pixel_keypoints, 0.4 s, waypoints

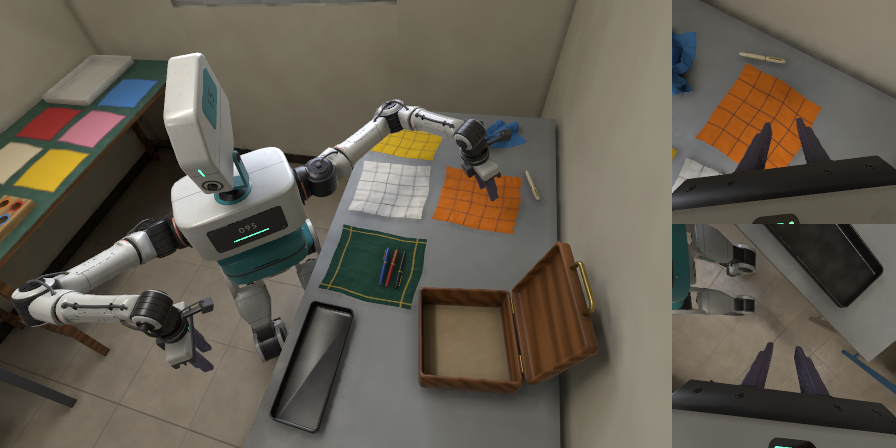R -316 325 969, 15 62 77, 30 72 -63, 40. L 461 -102 1203, 46 49 74, 32 69 -65, 46. Base. Camera 1052, -15 -62 -77

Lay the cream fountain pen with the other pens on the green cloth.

R348668500 L656412509670450514656436508 B500500500
